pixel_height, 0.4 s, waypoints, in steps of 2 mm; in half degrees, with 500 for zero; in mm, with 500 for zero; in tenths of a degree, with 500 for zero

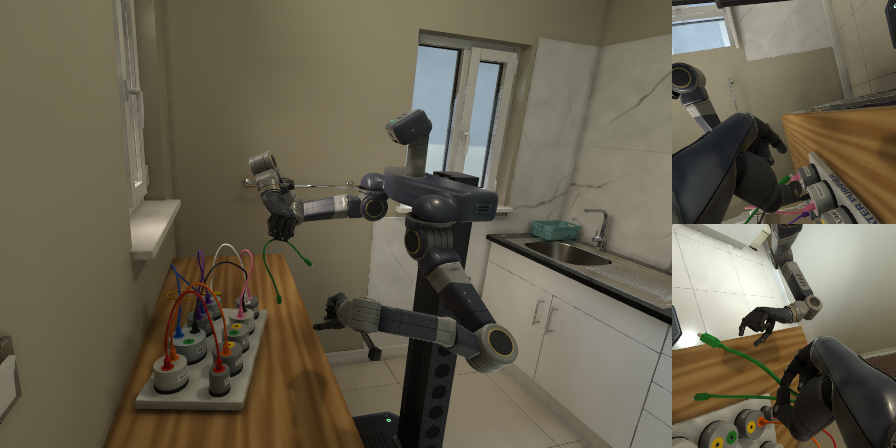R -145 335 1018, -16 97 -20, 77 0 -64, 0, tips 18 39 106, 19 52 107, 6 45 63, -10 43 56, -22 42 51. L -3 525 921, -74 54 40, -48 0 -88, 25, tips 15 -19 124, 15 -74 125, 6 -43 74, -10 -40 66, -21 -39 59. Base. Camera 1504, 2 26 97, 100 -6 0

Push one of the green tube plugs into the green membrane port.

R277241585500500500501t504525480i506477480m500499501r500500500l500500500 L322321490500500500499t500500500i500500500m500500500r500500500l500500500 B500567498
